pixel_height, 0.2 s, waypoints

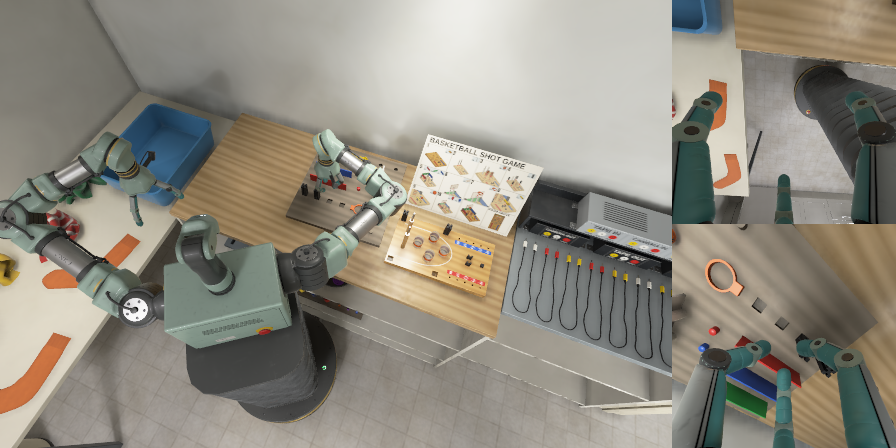R -34 1148 812, 0 100 0, -98 0 18, 35, tips 0 -26 146, 22 12 146, -22 13 146. L -574 948 611, 0 100 0, 97 0 24, 142, tips 0 82 147, 71 -41 147, -71 -41 147. Base. Camera 1277, 0 87 49, 100 0 0

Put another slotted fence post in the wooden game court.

R318183119500518500501t500501500i501500500m499499500 L153200329500500500500
